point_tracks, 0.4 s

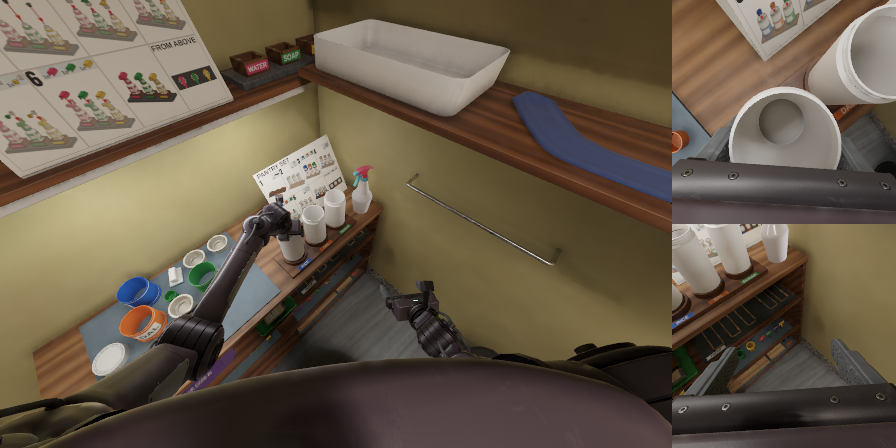R 199 194 686, -9 -25 96, 99 -10 7, 104. L -178 40 851, -2 29 96, 100 -3 3, 89. Base. Head -7 53. Camera 1649, 0 -60 -80
0: (417.7, 310.8, 0.570)
1: (380.3, 288.8, 0.681)
2: (419.5, 284.0, 0.690)
10: (281.6, 224.4, 0.736)
11: (302.6, 233.0, 0.852)
12: (273.8, 234.0, 0.849)
base: (0.000, 0.000, 0.000)
head: (-0.120, 0.919)

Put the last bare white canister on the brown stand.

0: (417.7, 310.9, 0.570)
1: (380.3, 288.8, 0.681)
2: (419.6, 284.0, 0.690)
10: (282.8, 227.6, 0.750)
11: (302.7, 235.6, 0.866)
12: (275.5, 236.6, 0.863)
